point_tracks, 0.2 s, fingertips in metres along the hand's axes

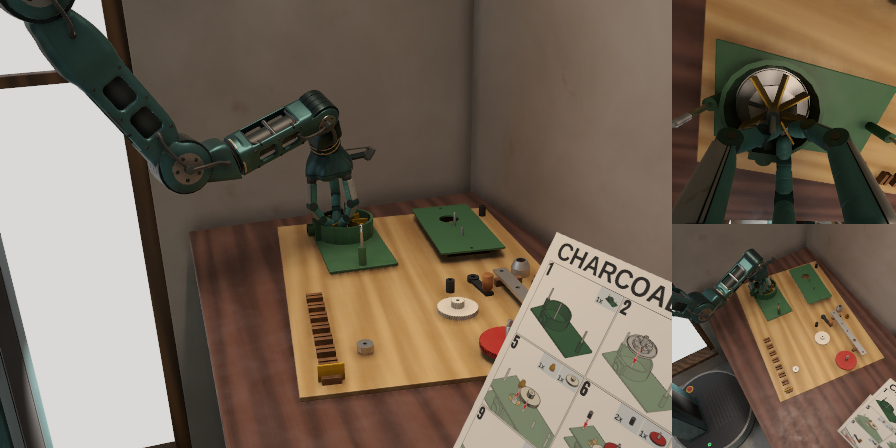R 0 -8 1401, 12 94 32, -10 34 -94, 9, tips 0 -13 152, 12 7 152, -10 6 151. Base. Camera 562, -5 -93 -37
0: (327.4, 161.4, 1.362)
1: (335.6, 216.7, 1.415)
2: (334.1, 221.6, 1.388)
3 thumb: (0.000, -0.013, 0.152)
4 index: (0.012, 0.007, 0.152)
5 middle: (-0.010, 0.006, 0.151)
base: (0.000, 0.000, 0.000)

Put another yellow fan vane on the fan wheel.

0: (327.2, 157.8, 1.360)
1: (335.6, 212.8, 1.416)
2: (333.8, 218.8, 1.381)
3 thumb: (0.000, -0.017, 0.153)
4 index: (0.013, 0.007, 0.152)
5 middle: (-0.015, 0.009, 0.153)
